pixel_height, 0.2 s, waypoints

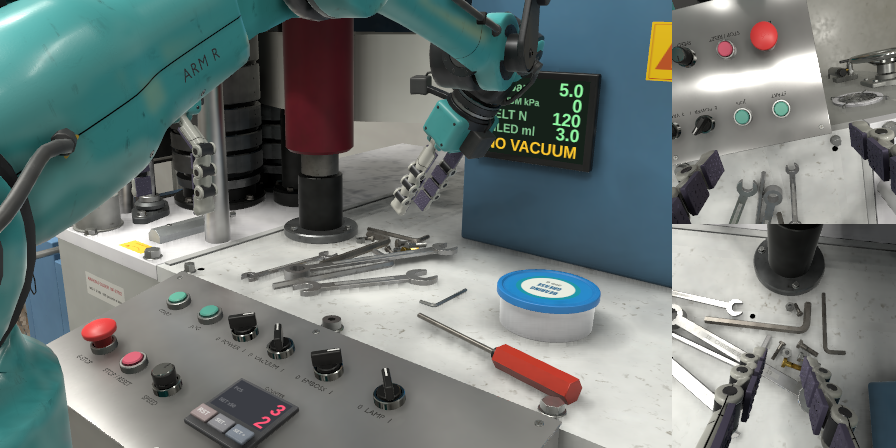R 111 262 973, -39 84 38, 76 5 65, 36. L -202 226 825, 0 100 0, -74 0 68, 116. Camera 354, 0 29 96, 100 1 0

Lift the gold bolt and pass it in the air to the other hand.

R415210069501516506500 L171203128500500500500
